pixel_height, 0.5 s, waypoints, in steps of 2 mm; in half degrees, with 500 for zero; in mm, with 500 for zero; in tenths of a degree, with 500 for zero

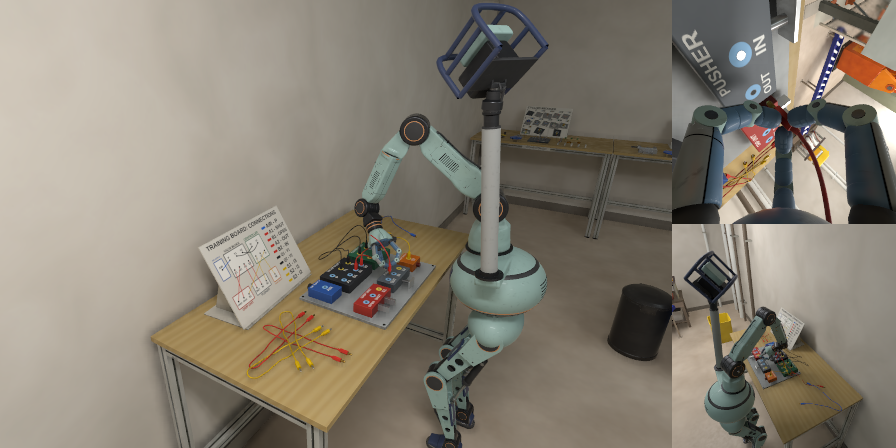R 192 743 1347, 30 65 -70, 17 -75 -63, 9, tips 0 -12 132, 12 6 132, -11 6 132. Base. Camera 1661, 0 39 92, 100 0 0

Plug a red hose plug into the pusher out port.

R388269454498497503491t500500500i488498492m511499493 B500500500
